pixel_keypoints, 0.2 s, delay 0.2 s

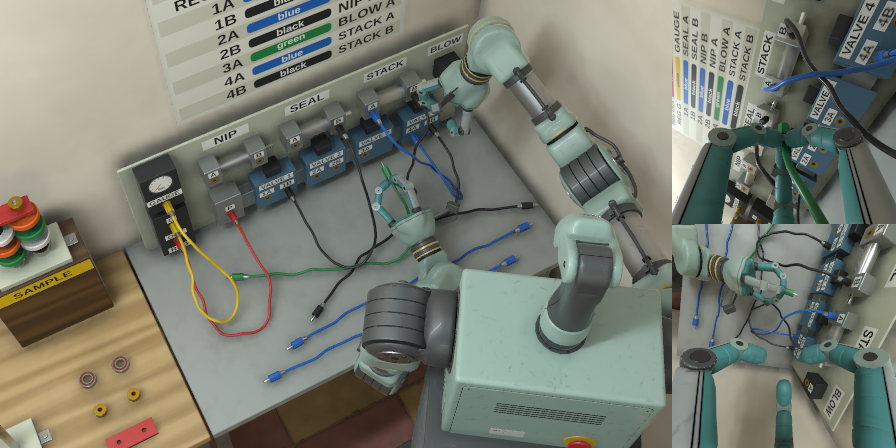R 209 -213 1774, -24 38 89, -26 -91 31, 41, tips 0 -29 133, 25 14 133, -25 14 133. L 112 -95 1931, -44 -88 15, 57 -15 80, 5, tips 0 10 133, 9 -5 133, -9 -6 133. Base. Camera 1761, -1 -51 -86

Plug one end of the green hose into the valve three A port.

R630284500612355500603310501t500500500i500500500m500500500 L573509517548445532542445535t500488491i484510486m517510485 B500500500
